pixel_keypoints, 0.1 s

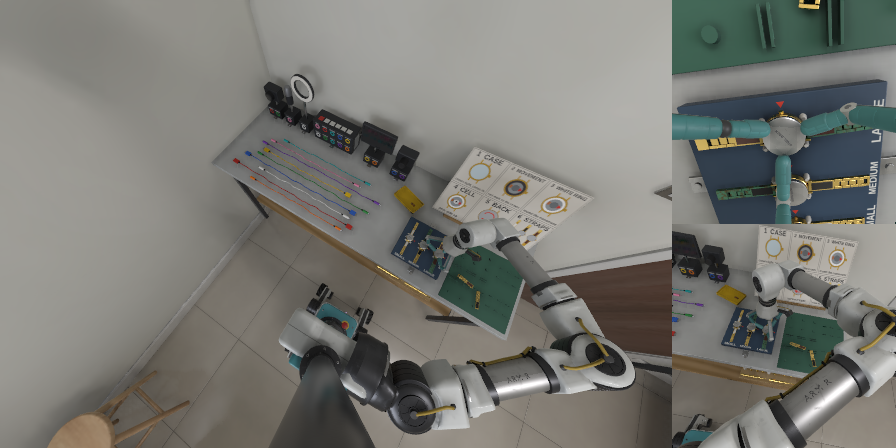R 433 133 963, 1 36 93, -94 33 -12, 33, tips 0 -21 166, 20 12 167, -21 11 166. Base. Camera 951, 0 -36 -93

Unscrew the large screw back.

R612534501600540504598551498t500502500i495496498m505498499 B500500500
